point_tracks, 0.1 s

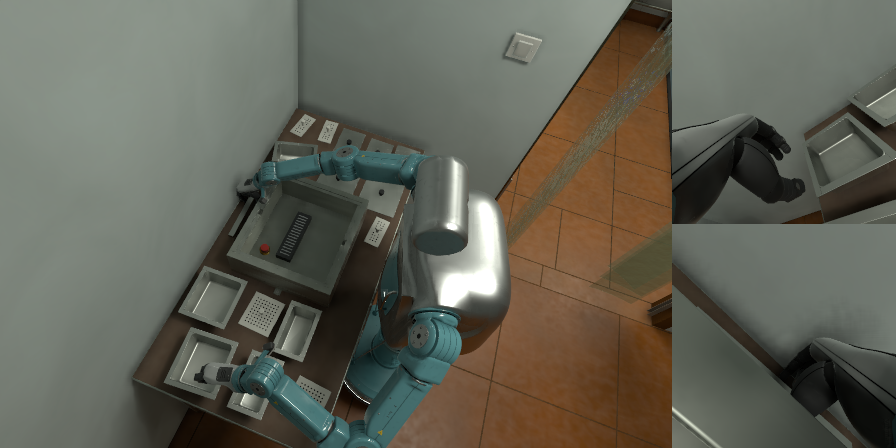R -333 -88 1671, -1 54 84, -95 -28 17, 25, tips 15 18 124, 15 74 125, 6 43 74. L -315 412 1150, -27 48 84, 96 23 18, 41, tips 15 -19 124, 21 -75 126, 4 -75 125. Base. Camera 1426, 7 -51 -86
0: (244.1, 181.4, 1.570)
1: (254.6, 202.0, 1.668)
2: (244.0, 198.8, 1.675)
3: (0.015, 0.018, 0.124)
4: (0.015, 0.074, 0.125)
5: (0.006, 0.043, 0.074)
10: (219.2, 368.6, 1.050)
11: (228.5, 379.2, 1.155)
12: (205.5, 375.4, 1.144)
13: (0.015, -0.019, 0.124)
14: (0.021, -0.075, 0.126)
15: (0.004, -0.075, 0.125)
base: (0.000, 0.000, 0.000)

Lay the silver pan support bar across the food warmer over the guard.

0: (244.2, 181.7, 1.572)
1: (254.2, 202.0, 1.670)
2: (245.0, 199.3, 1.677)
3: (0.015, 0.024, 0.124)
4: (0.015, 0.070, 0.125)
10: (218.9, 368.4, 1.050)
11: (228.2, 379.0, 1.156)
12: (205.2, 375.2, 1.145)
14: (0.021, -0.074, 0.125)
